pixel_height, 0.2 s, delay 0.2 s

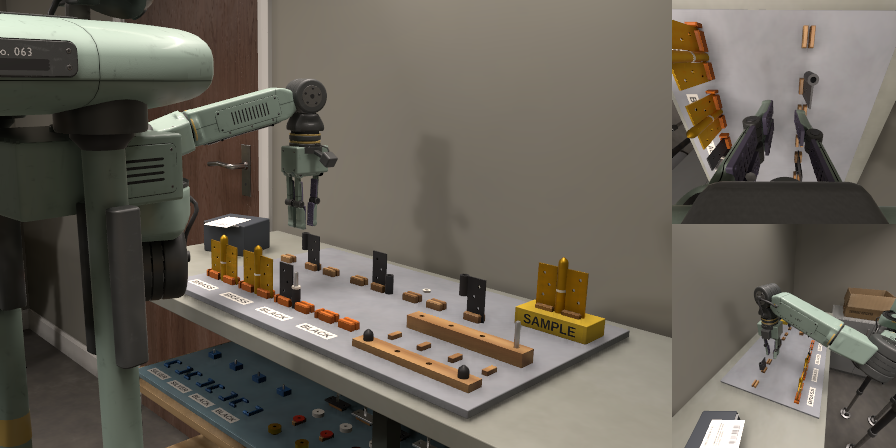R -60 290 1426, 0 100 -1, 73 1 68, 27. Base. Camera 425, 0 21 98, 100 -2 0

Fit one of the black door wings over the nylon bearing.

R305220116501500500500
